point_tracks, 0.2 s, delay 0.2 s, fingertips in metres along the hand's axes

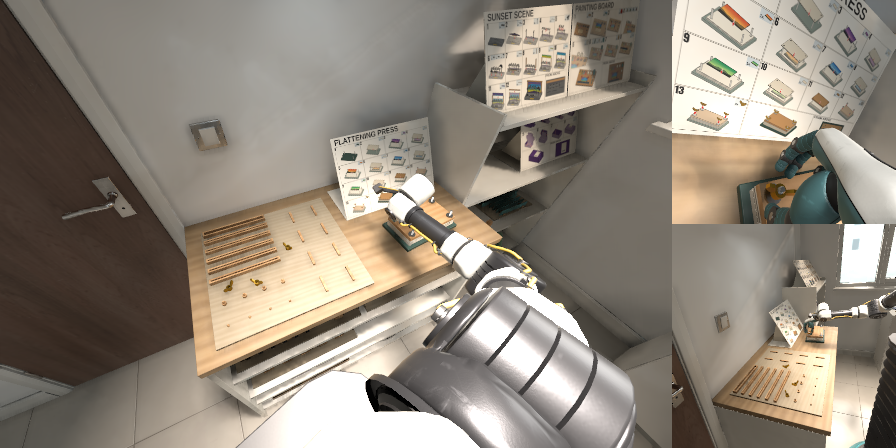R 209 -39 909, -5 67 74, 15 -73 67, 35, tips 15 22 124, 24 72 125, 7 72 125, -10 40 66, -21 40 59. Base. Head -40 46. Camera 707, 0 -69 -72
0: (402.4, 185.7, 0.819)
1: (394.2, 217.7, 0.890)
2: (394.1, 206.7, 0.927)
3 thumb: (0.015, 0.022, 0.124)
4 index: (0.024, 0.072, 0.125)
5 middle: (0.007, 0.072, 0.125)
6 ring: (-0.010, 0.040, 0.066)
7 little: (-0.021, 0.040, 0.059)
base: (0.000, 0.000, 0.000)
head: (-0.698, 0.804)

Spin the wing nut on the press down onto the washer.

0: (396.0, 178.8, 0.845)
1: (390.2, 210.9, 0.913)
2: (390.3, 200.7, 0.951)
3 thumb: (0.015, 0.021, 0.125)
7 little: (-0.021, 0.039, 0.059)
